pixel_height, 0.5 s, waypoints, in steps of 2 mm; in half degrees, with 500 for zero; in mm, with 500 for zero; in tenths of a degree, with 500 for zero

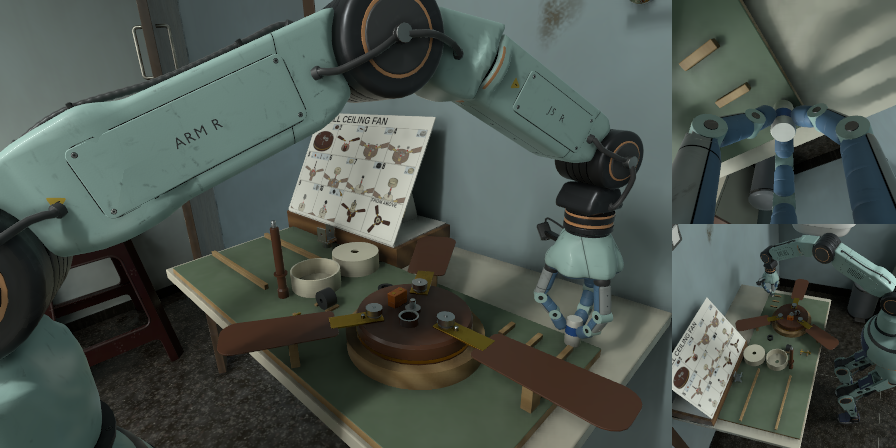R 328 385 535, 0 100 0, 94 0 -35, 17, tips 0 -17 146, 13 8 146, -15 9 146. Base. Camera 1198, -3 35 94, 100 8 0

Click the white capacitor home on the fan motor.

R532287438500500500485t500507497i492495496m510494495 B500500500
